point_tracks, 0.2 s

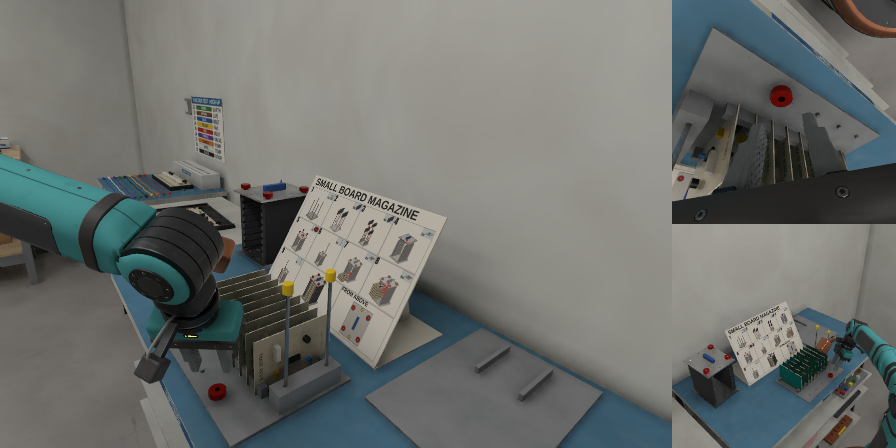R -184 204 560, -4 76 65, -100 -4 -1, 35. Base. Camera 463, 4 -95 -32
0: (193.4, 312.2, 0.482)
1: (229.0, 362.1, 0.560)
2: (191.4, 360.9, 0.559)
base: (0.000, 0.000, 0.000)

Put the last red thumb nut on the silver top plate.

0: (195.2, 333.8, 0.491)
1: (230.1, 380.0, 0.569)
2: (193.1, 378.6, 0.568)
